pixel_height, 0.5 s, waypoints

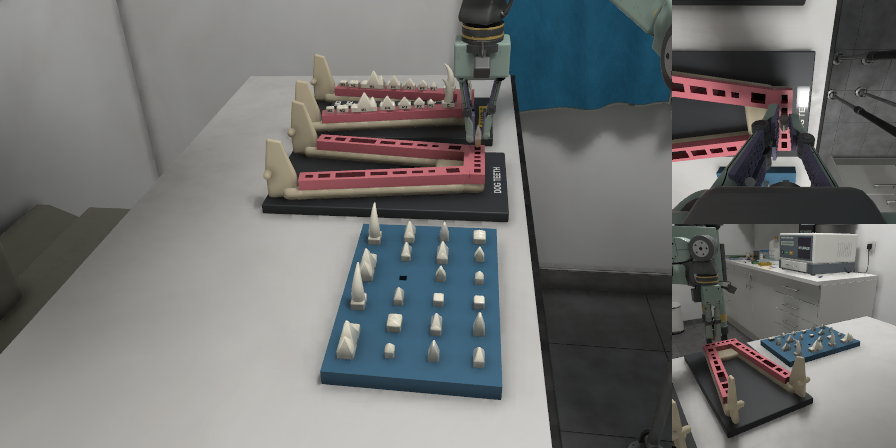R 206 436 997, 0 100 0, 98 0 -19, 12. Camera 538, -4 52 85, 100 7 0

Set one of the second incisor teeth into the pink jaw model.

R477139080500500500496
